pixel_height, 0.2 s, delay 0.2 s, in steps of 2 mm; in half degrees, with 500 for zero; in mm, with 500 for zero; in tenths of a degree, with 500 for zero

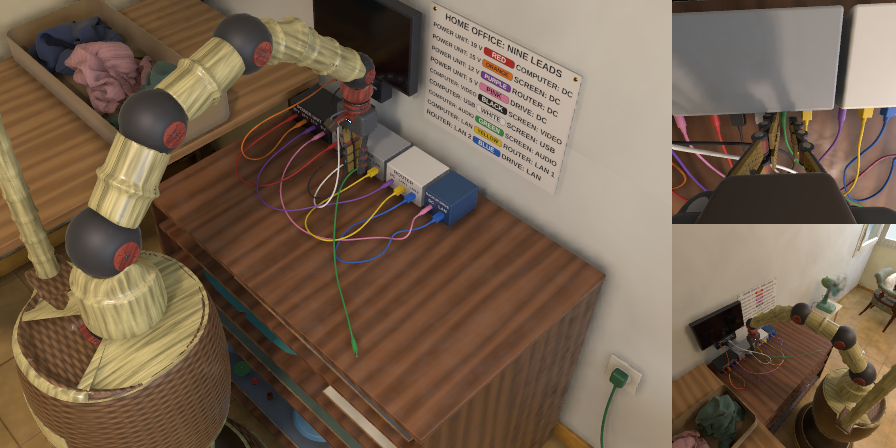R 23 1321 1513, 0 100 -1, 67 -1 -74, 15. Base. Camera 2063, -2 71 70, 100 2 0

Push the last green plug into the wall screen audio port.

R356158383500503500529 B500500500
